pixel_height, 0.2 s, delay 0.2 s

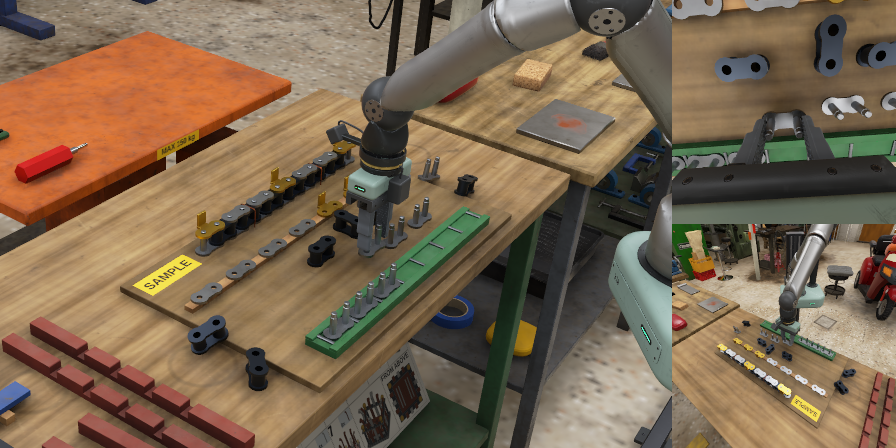R 123 824 1336, 0 100 0, 56 0 83, 41. Camera 887, 4 52 85, 100 -8 0

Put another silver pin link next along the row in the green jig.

R407242075500500500490
